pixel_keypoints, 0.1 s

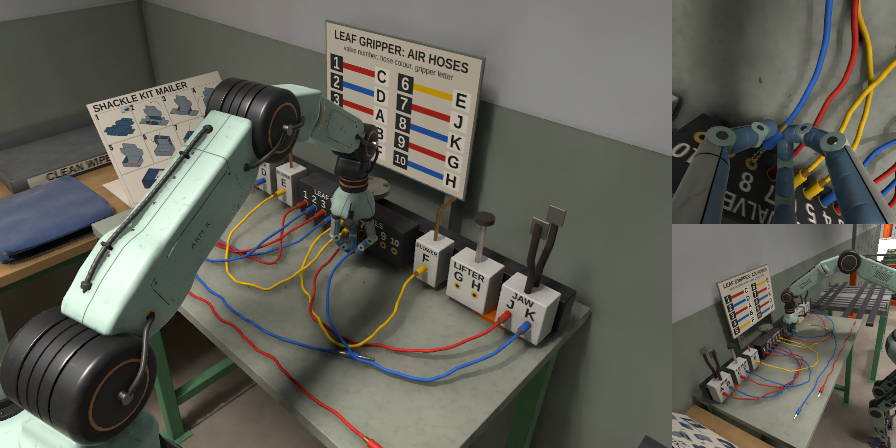R 36 50 1200, 0 84 54, -80 -32 51, 6, tips 0 -17 146, 5 5 145, -6 6 143. Base. Camera 752, 0 -84 -54

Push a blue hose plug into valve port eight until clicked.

R518459504520534504513529501t500514493i486490489m511492492 B500500500
